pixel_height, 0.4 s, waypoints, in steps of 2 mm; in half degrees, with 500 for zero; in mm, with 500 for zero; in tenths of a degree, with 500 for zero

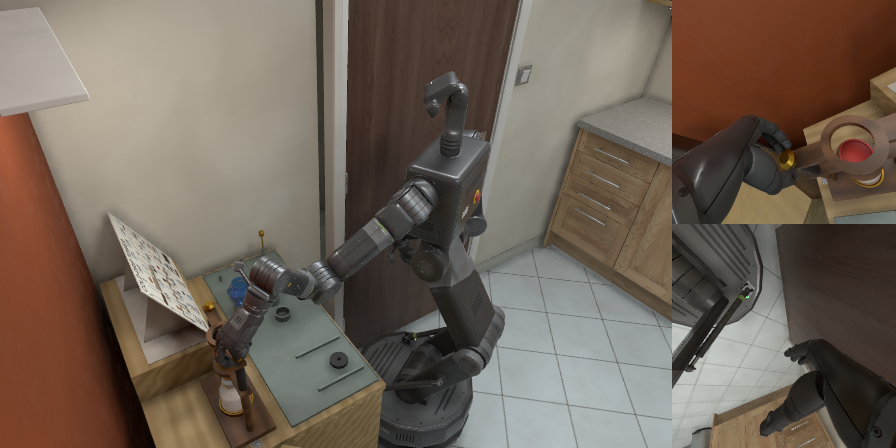R 362 1339 1554, 90 42 -8, -32 80 51, 96, tips 15 -12 123, 21 106 124, 4 106 125, -13 107 122, -28 104 102. L -230 943 760, 0 100 1, 72 0 69, 31, tips 16 -23 125, 23 -69 125, 7 -70 125, -10 -41 56, -22 -42 51. Base. Camera 2055, 0 59 80, 100 0 0

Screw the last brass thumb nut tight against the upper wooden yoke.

R422261358500500500500 L236353556500389499490t499494500i500505500m500504500r500501510l501503509 B500500500
